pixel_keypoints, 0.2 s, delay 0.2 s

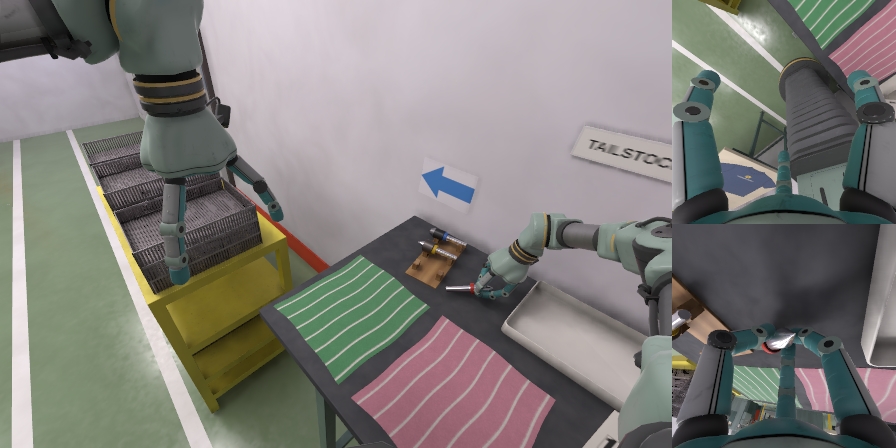R 397 179 815, -27 69 67, -14 66 -74, 14, tips 0 -20 145, 8 9 148, -7 11 147. L -158 4 388, 0 80 60, 92 -23 31, 142, tips 0 82 147, 71 -41 147, -71 -41 147. Base. Camera 670, 0 -80 -60

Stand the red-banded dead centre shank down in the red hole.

R657540491641582482643591493t500523487i492481491m507480491 L350368500 B500500500
